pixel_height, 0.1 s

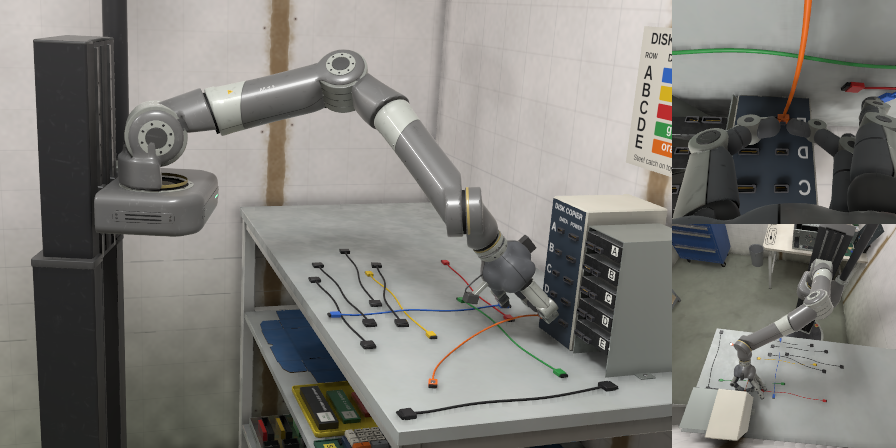R 421 560 1517, 64 74 22, -30 -2 95, 7, tips 0 -17 158, 30 107 171, 0 13 161, -30 99 175. Base. Camera 613, 1 26 97, 100 -5 0

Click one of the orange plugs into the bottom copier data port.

R542310054500500500493t500505497i500500500m500493496r500500500 B500500500
